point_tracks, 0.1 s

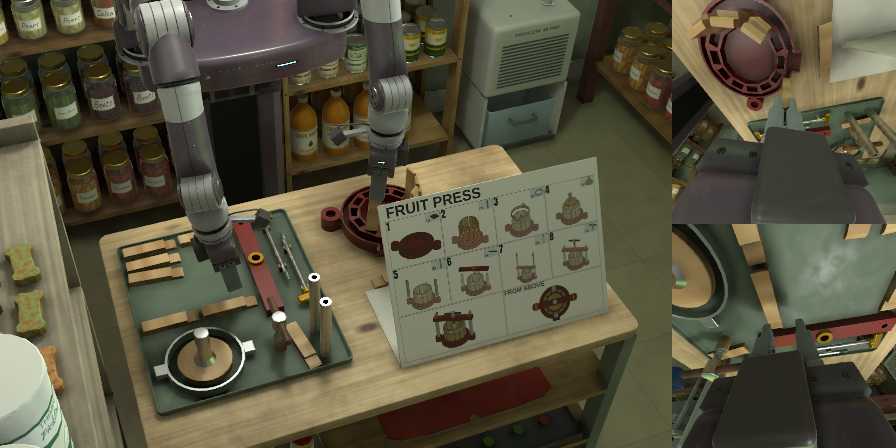R -195 97 1655, 14 68 72, -33 -65 68, 32. L 79 -63 1704, -7 74 67, -8 67 -74, 7. Base. Camera 2173, 1 -72 -69
0: (214.4, 232.0, 1.568)
1: (233.6, 285.2, 1.637)
2: (226.4, 265.6, 1.673)
10: (383.2, 139.8, 1.623)
11: (376.0, 194.5, 1.694)
12: (376.7, 185.4, 1.714)
base: (0.000, 0.000, 0.000)

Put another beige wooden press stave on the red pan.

0: (214.2, 243.4, 1.564)
1: (225.8, 298.8, 1.631)
2: (218.8, 278.9, 1.666)
10: (389.0, 142.6, 1.629)
11: (386.1, 194.8, 1.706)
12: (385.4, 187.7, 1.720)
